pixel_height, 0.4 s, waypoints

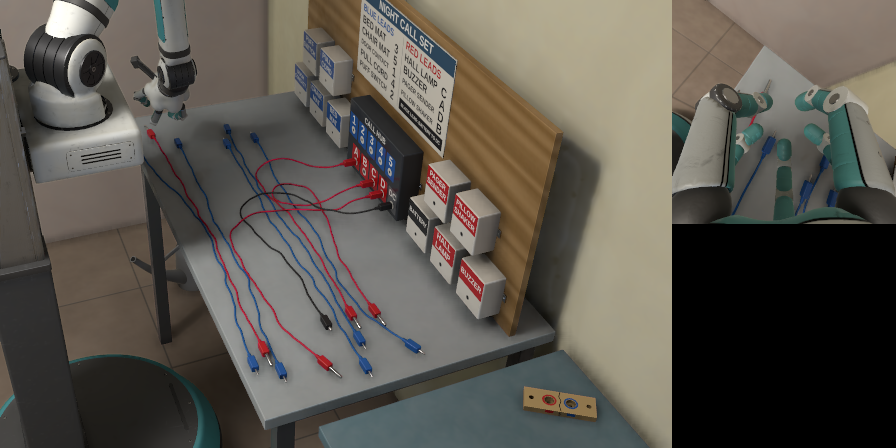R -383 1086 1904, -30 71 64, 96 22 20, 49, tips 0 -33 146, 31 -10 147, 19 26 147, -19 26 146, -31 -10 147. Base. Camera 1201, 3 60 80, 100 -5 0

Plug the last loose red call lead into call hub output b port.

R149115061501480501499t500500500i500500500m500499499r500500500l500500500 B500500500
